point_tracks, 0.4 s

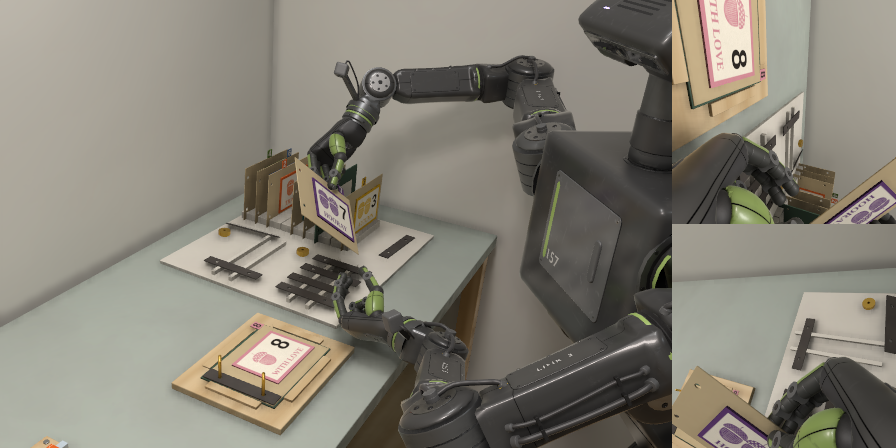R -14 -71 1268, 2 84 -55, -85 31 43, 0, tips 15 41 124, 23 53 125, 6 52 125, -10 42 56, -22 42 51. L 31 90 1172, -14 -75 65, 83 -45 -34, 18, tips 14 -31 125, 24 -63 126, 6 -63 126, -10 -40 66, -22 -39 59. Base. Camera 1528, 7 -90 -42
0: (326.3, 132.7, 1.334)
1: (332.0, 181.7, 1.264)
2: (322.7, 185.4, 1.273)
3: (0.015, 0.041, 0.124)
4: (0.023, 0.053, 0.125)
5: (0.006, 0.052, 0.125)
6: (-0.010, 0.042, 0.056)
7: (-0.022, 0.042, 0.051)
10: (365.7, 338.4, 1.094)
11: (363.3, 272.3, 1.166)
12: (344.3, 281.8, 1.178)
13: (0.014, -0.031, 0.125)
14: (0.024, -0.063, 0.126)
15: (0.006, -0.063, 0.126)
16: (-0.010, -0.040, 0.066)
17: (-0.022, -0.039, 0.059)
base: (0.000, 0.000, 0.000)

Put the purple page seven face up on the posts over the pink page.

0: (326.5, 137.8, 1.341)
1: (333.5, 183.0, 1.263)
2: (324.2, 187.2, 1.271)
3: (0.016, 0.056, 0.118)
4: (0.022, 0.045, 0.122)
5: (0.005, 0.044, 0.121)
6: (-0.011, 0.042, 0.057)
7: (-0.021, 0.042, 0.051)
10: (363.6, 327.9, 1.105)
11: (362.1, 263.4, 1.178)
12: (343.3, 272.7, 1.191)
13: (0.015, -0.030, 0.125)
15: (0.006, -0.063, 0.125)
17: (-0.021, -0.039, 0.059)
